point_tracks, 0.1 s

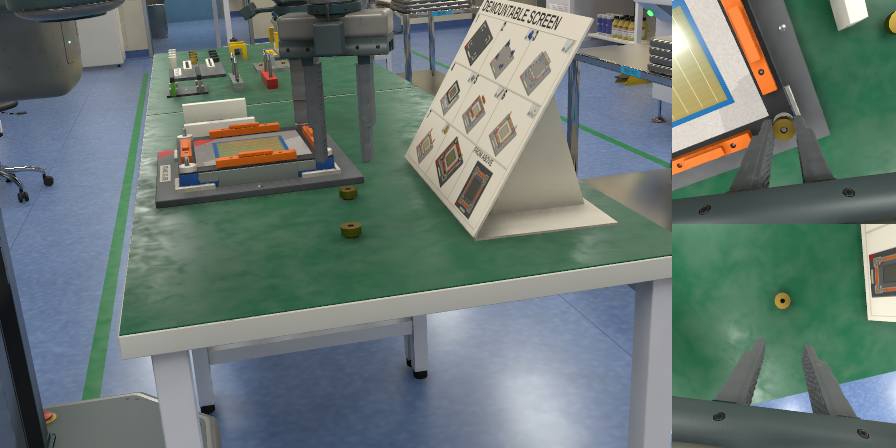R 10 -89 1024, 7 94 33, 97 1 -24, 46. L -63 -204 1569, 7 94 33, 5 -33 94, 25. Base. Camera 385, -7 -94 -33
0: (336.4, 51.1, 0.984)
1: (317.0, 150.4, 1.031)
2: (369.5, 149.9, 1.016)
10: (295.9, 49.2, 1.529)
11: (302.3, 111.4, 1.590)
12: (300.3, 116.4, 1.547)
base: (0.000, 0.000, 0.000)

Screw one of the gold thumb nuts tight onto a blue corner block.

0: (336.4, 51.4, 0.984)
1: (317.1, 150.7, 1.032)
2: (369.6, 150.2, 1.016)
10: (296.1, 49.5, 1.530)
11: (305.1, 113.2, 1.576)
12: (297.7, 115.3, 1.562)
